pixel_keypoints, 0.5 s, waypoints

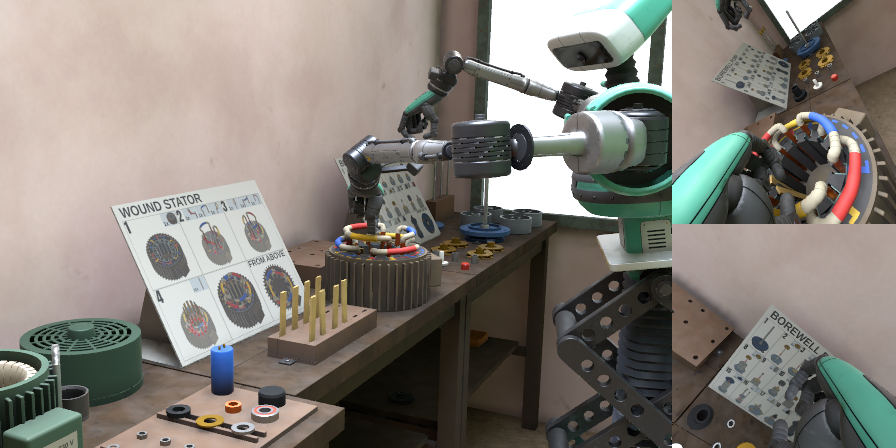R 222 -218 2183, 10 99 13, -88 3 47, 12, tips 18 28 107, 17 67 107, 7 43 74, -10 40 65, -22 39 59. L 78 18 1760, -1 95 31, -12 31 -94, 7, tips 18 -30 107, 18 -61 108, 6 -44 68, -10 -42 59, -22 -41 53. Base. Camera 1250, 1 -98 -18

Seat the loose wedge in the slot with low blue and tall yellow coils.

R578308500589375499576377501t500500500i500500500m500500500r500500500l500500500 L537403496535488494537481498t500500500i500498500m500500507r500501507l501502505
